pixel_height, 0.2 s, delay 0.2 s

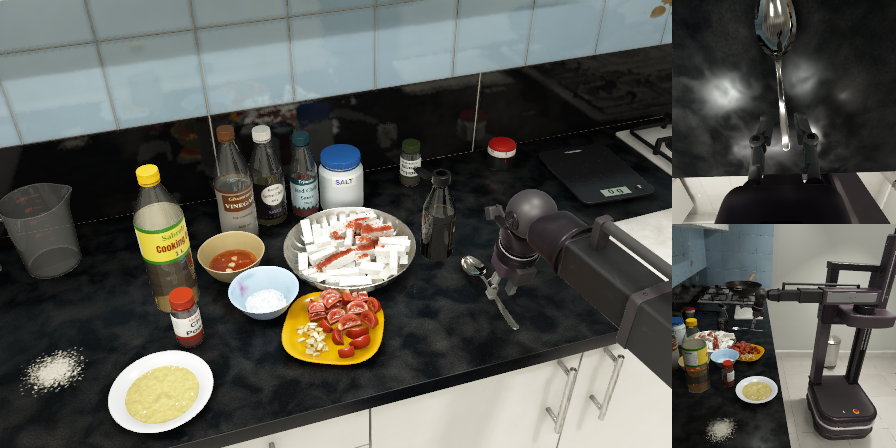R 256 747 825, -7 97 23, 96 0 27, 24. Camera 783, -2 59 81, 100 3 0

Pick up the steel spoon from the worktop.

R500292029
